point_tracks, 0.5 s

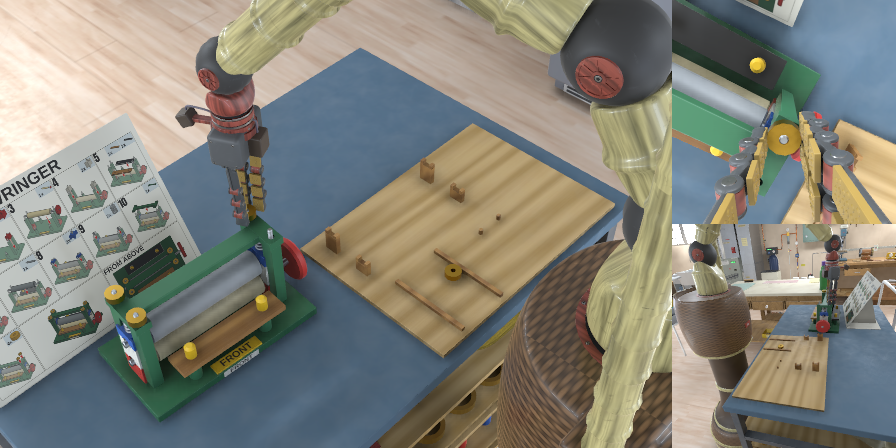R -143 -28 1517, 4 70 71, 32 -68 66, 27. Base. Camera 2110, -4 -70 -71
0: (237.1, 149.0, 1.431)
1: (239.9, 215.8, 1.501)
2: (251.2, 195.8, 1.532)
base: (0.000, 0.000, 0.000)

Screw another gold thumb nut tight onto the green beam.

0: (236.5, 149.1, 1.431)
1: (239.2, 219.4, 1.495)
2: (250.8, 192.6, 1.538)
